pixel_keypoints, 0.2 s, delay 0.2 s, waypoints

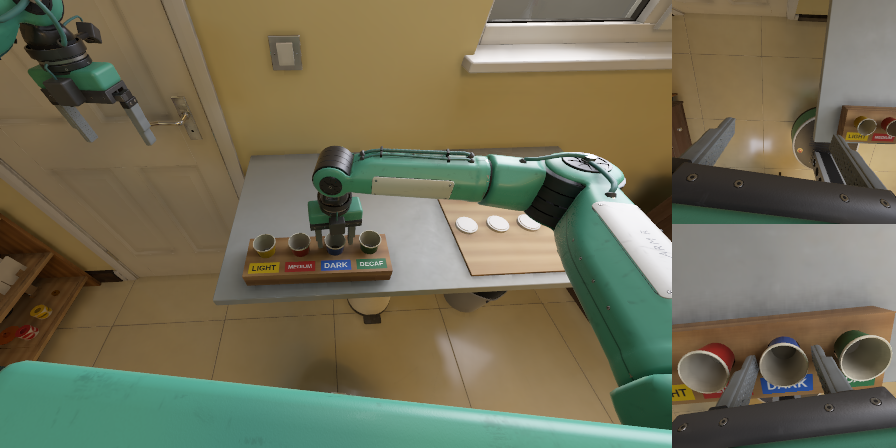R -2 40 631, 0 65 76, 99 -10 8, 62. L -416 -169 499, 0 65 76, 100 7 -6, 110. Base. Camera 581, 0 -65 -76

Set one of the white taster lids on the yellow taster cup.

R504444434485506443521500444 L235264500315370500251365500 B500500500
